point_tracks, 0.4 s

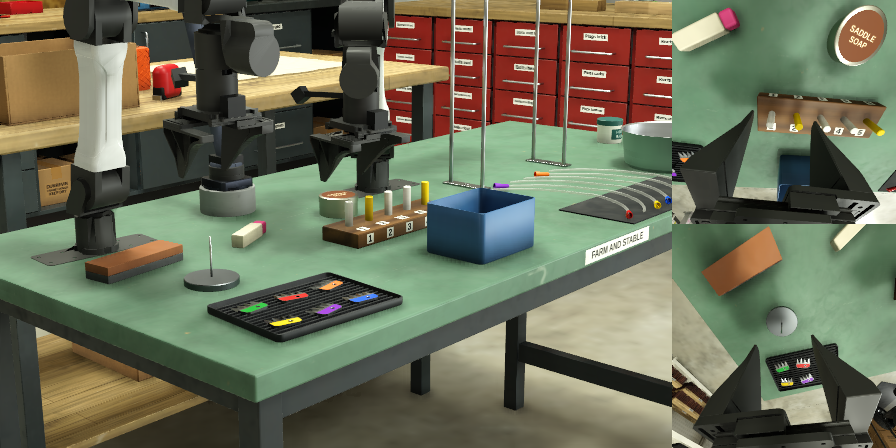R -188 -82 1588, 0 96 28, 79 -18 59, 68. L 10 -86 1819, -1 96 29, 77 -18 62, 75. Camera 490, -1 -97 -26
0: (199.0, 80.9, 1.554)
1: (175.1, 169.7, 1.562)
2: (228.3, 160.7, 1.614)
10: (341.9, 96.6, 1.783)
11: (363.0, 165.4, 1.848)
12: (318.4, 174.2, 1.789)

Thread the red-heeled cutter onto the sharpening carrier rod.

0: (222.5, 109.0, 1.541)
1: (207.7, 199.2, 1.535)
2: (256.0, 191.5, 1.578)
10: (341.9, 96.6, 1.783)
11: (363.0, 165.4, 1.848)
12: (318.4, 174.3, 1.789)
